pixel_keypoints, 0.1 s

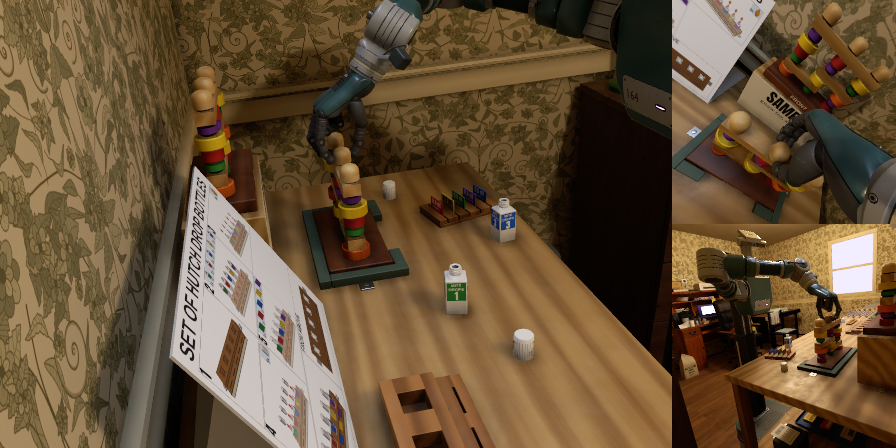R 10 -123 1099, 8 88 46, -97 18 -16, 29, tips 13 25 124, 24 70 125, 5 68 124, -10 43 56, -22 42 51. Base. Camera 572, -10 -89 -45

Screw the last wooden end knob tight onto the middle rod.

R498271479523371482486381478t502489500i500509500m501510501r500499504l501500500 B500500500
